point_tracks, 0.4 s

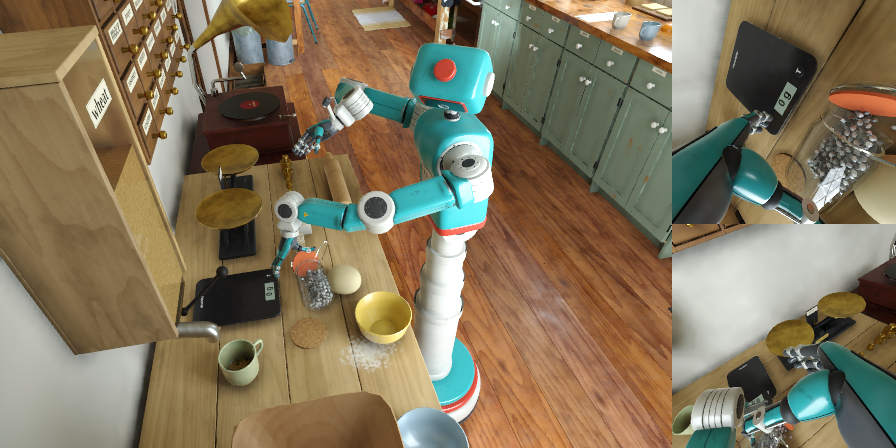R -72 -176 1058, -43 87 -25, -69 -13 71, 63, tips 10 -8 81, 14 69 82, 3 70 83, -8 70 80, -19 69 68. L -95 99 1109, 55 71 44, 82 -55 -14, 63, tips 11 25 70, 14 -87 70, 3 -88 71, -8 -88 68, -21 -83 54. Camera 890, -5 -76 -64
0: (326.5, 108.9, 1.088)
1: (316.5, 149.5, 1.028)
2: (293.9, 149.0, 1.087)
3: (0.010, -0.008, 0.081)
4: (0.014, 0.069, 0.082)
5: (0.003, 0.070, 0.083)
6: (-0.008, 0.070, 0.080)
7: (-0.019, 0.069, 0.068)
10: (267.4, 229.1, 1.056)
11: (310.6, 253.6, 1.103)
12: (283.6, 271.6, 1.114)
13: (0.011, 0.025, 0.070)
14: (0.014, -0.087, 0.070)
15: (0.003, -0.088, 0.071)
16: (-0.008, -0.088, 0.068)
17: (-0.021, -0.083, 0.054)

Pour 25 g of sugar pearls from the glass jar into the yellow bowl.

0: (326.4, 108.9, 1.088)
1: (316.5, 149.6, 1.028)
2: (293.9, 149.0, 1.087)
10: (271.7, 232.6, 1.067)
11: (314.1, 256.9, 1.114)
12: (287.4, 274.7, 1.125)
13: (0.010, 0.025, 0.069)
14: (0.014, -0.088, 0.070)
15: (0.003, -0.088, 0.070)
16: (-0.009, -0.088, 0.069)
17: (-0.022, -0.082, 0.055)
